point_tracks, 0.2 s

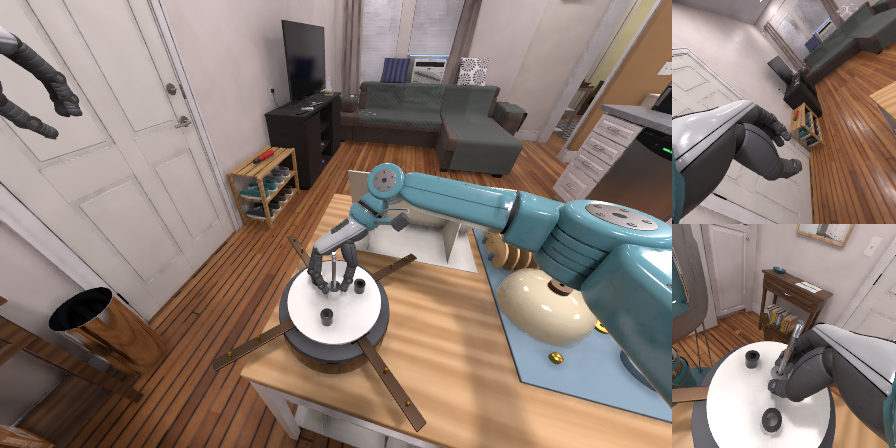R -4 123 447, 1 97 23, -100 2 -1, 20, tips 15 29 124, 22 64 125, 4 64 125. L -387 -148 310, -1 52 86, 5 86 -51, 33, tips 15 -23 124, 21 -71 125, 4 -71 125. Base. Head 0 39. Camera 543, 0 -78 -63
0: (332.2, 226.2, 0.419)
1: (343.3, 284.3, 0.447)
2: (323.1, 284.7, 0.447)
3: (0.015, 0.029, 0.124)
4: (0.022, 0.064, 0.125)
5: (0.004, 0.064, 0.125)
10: (-82.6, -4.0, 0.207)
11: (43.2, 128.3, 0.296)
12: (65.9, 104.9, 0.323)
13: (0.015, -0.023, 0.124)
14: (0.021, -0.071, 0.125)
15: (0.004, -0.071, 0.125)
base: (0.000, 0.000, 0.000)
head: (0.001, 0.681)

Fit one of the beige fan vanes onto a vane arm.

0: (344.4, 227.6, 0.416)
1: (339.0, 286.6, 0.443)
2: (327.5, 282.2, 0.451)
3: (0.016, 0.044, 0.120)
4: (0.021, 0.054, 0.123)
5: (0.004, 0.061, 0.124)
10: (-82.2, -4.0, 0.207)
11: (43.4, 128.1, 0.296)
12: (65.9, 104.9, 0.324)
13: (0.015, -0.022, 0.125)
head: (-0.001, 0.682)
